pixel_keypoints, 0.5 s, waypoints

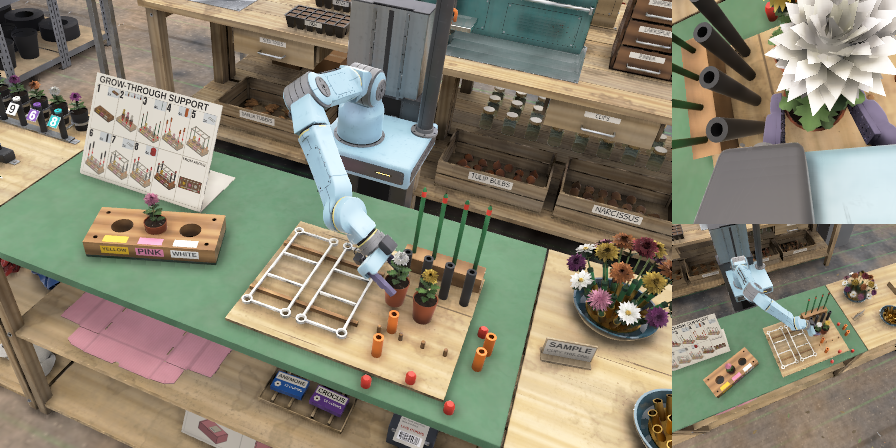R 153 118 1415, 69 72 5, -50 53 -69, 57. Base. Camera 1064, 5 -78 -63

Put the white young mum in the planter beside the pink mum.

R506474466541539439515553453
